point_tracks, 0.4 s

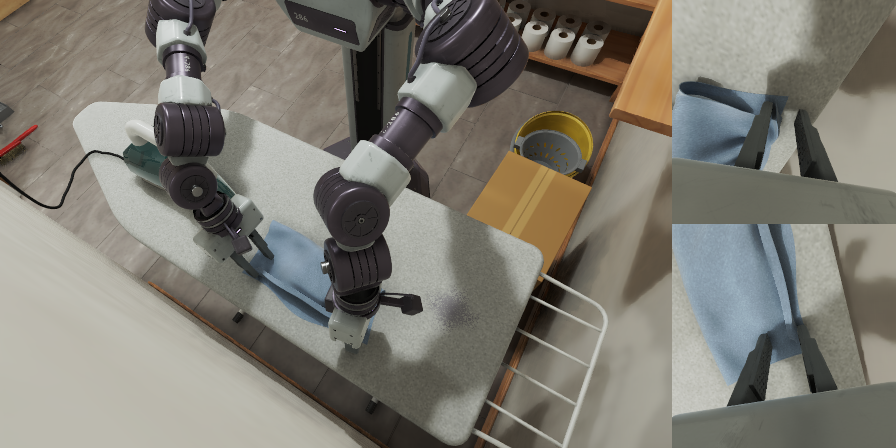R -140 79 750, 37 64 68, -60 72 -36, 34. L 34 195 668, 3 66 75, -36 70 -61, 30. Camera 1567, -9 -47 -88
0: (226.2, 224.4, 0.668)
1: (270.6, 254.0, 0.759)
2: (251.8, 275.5, 0.740)
10: (355.6, 301.5, 0.579)
11: (350.2, 351.4, 0.653)
12: (360.1, 325.4, 0.684)

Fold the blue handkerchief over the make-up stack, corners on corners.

0: (226.7, 225.5, 0.671)
1: (270.9, 254.5, 0.762)
2: (252.0, 276.3, 0.743)
10: (354.9, 299.1, 0.569)
11: (349.7, 350.1, 0.644)
12: (359.8, 323.5, 0.674)
